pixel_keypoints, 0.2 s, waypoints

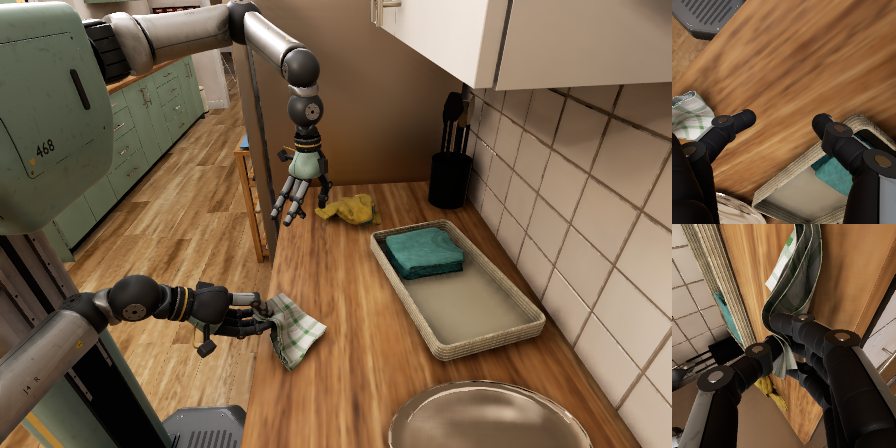R -146 184 722, 79 26 55, -53 74 41, 1, tips 0 -9 146, 23 -2 145, 0 10 149, -23 2 146. L -58 -41 877, 3 87 49, 67 -38 64, 48, tips 0 34 145, 23 -101 130, 0 -32 147, -23 -101 131. Base. Camera 1524, -4 -83 -55

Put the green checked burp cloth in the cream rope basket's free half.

R373612483432626494428632490t500512495i500500500m500489496r500497498 L472398513484461509466474517t500500500i500499499m500500500r500497497 B500500500
